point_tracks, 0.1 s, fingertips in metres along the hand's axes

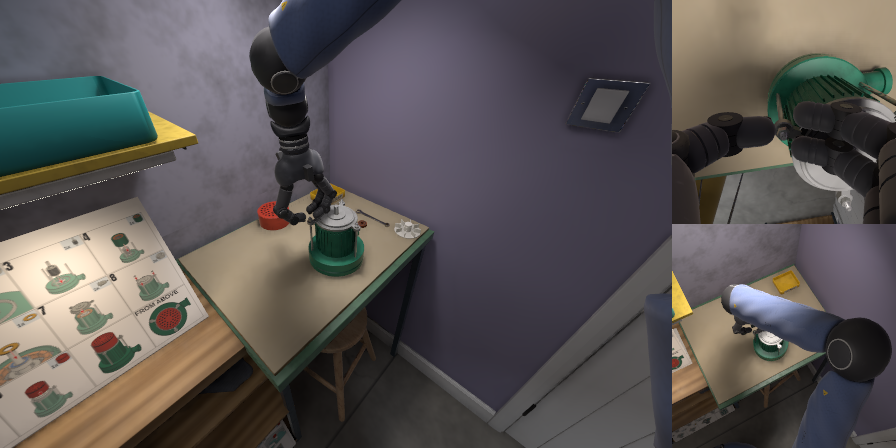R -70 -17 652, 9 79 61, 80 -42 43, 12, tips 0 -18 159, 15 16 160, -15 17 160. Base. Head -8 36. Camera 536, 0 -80 -59
0: (299.1, 173.0, 0.579)
1: (301.7, 218.9, 0.645)
2: (312.7, 213.6, 0.659)
3 thumb: (0.000, -0.018, 0.159)
4 index: (0.015, 0.016, 0.160)
5 middle: (-0.015, 0.017, 0.160)
base: (0.000, 0.000, 0.000)
head: (-0.147, 0.632)

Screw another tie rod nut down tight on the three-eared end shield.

0: (298.2, 174.1, 0.577)
1: (302.7, 221.0, 0.640)
2: (309.8, 213.8, 0.661)
4 index: (0.015, 0.016, 0.159)
head: (-0.145, 0.632)
